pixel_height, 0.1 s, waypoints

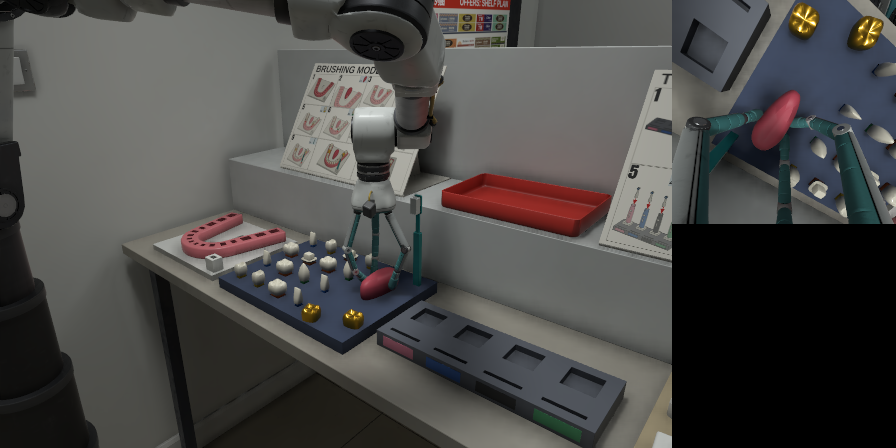R 61 444 865, 0 100 0, -78 0 63, 34, tips 0 -41 200, 12 7 201, -13 9 201. Base. Camera 466, -1 36 93, 100 3 0

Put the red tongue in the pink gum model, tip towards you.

R372276023501502500481t500513498i490493497m507494498 B500500500
